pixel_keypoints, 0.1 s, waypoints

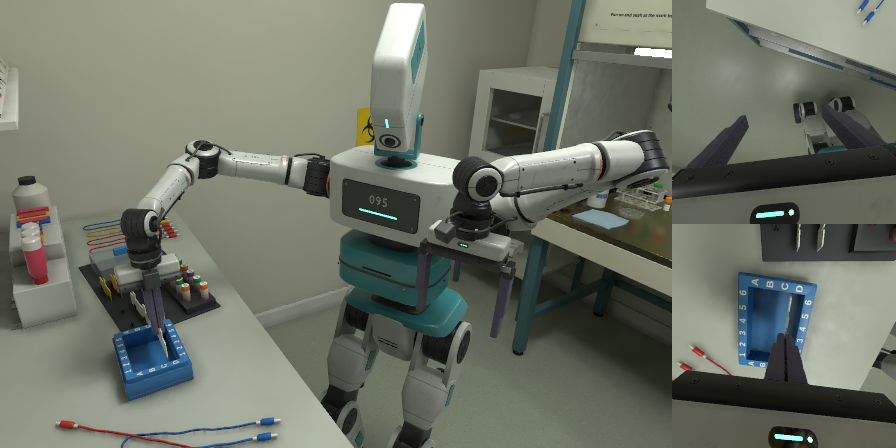R -411 239 1115, 2 93 36, 86 -20 47, 1. L 219 165 871, -2 91 41, -83 -24 50, 128. Base. Camera 781, 2 -91 -41

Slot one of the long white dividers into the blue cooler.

R314590508320659509326656506 L627547500 B500500500
